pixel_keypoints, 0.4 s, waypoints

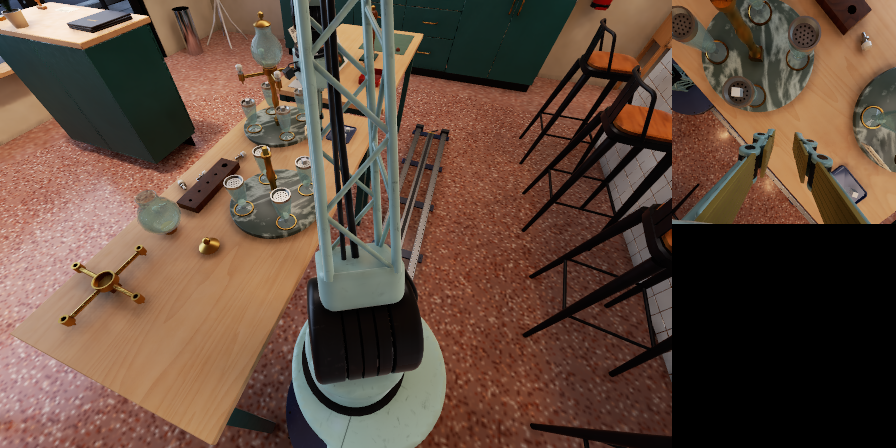R -70 -319 952, -1 64 77, -35 -72 60, 34. Base. Camera 727, 0 -62 -78

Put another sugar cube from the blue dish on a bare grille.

R490302633493353625489342621 B500500500
